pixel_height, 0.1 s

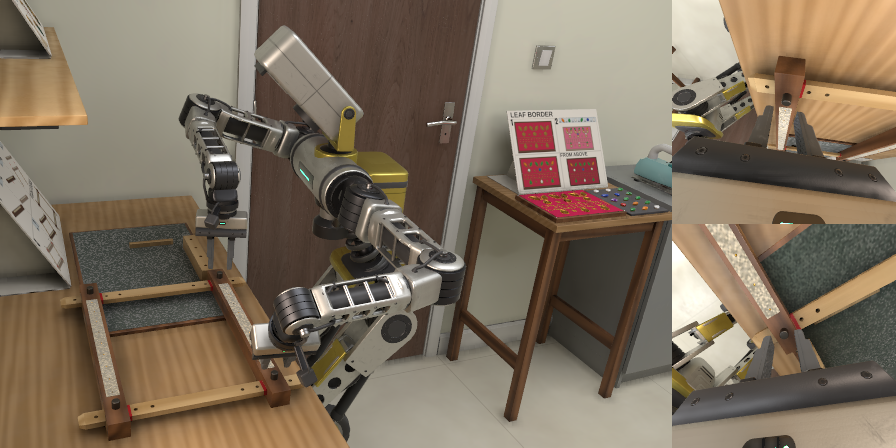R -200 713 1392, -1 100 -3, -99 -1 -12, 30. L -44 723 1042, -15 83 53, -96 0 -28, 30. Base. Camera 798, 4 39 92, 100 -9 0

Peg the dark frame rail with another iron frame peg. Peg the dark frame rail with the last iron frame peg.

R219244131500500500500 L276338121 B500500500
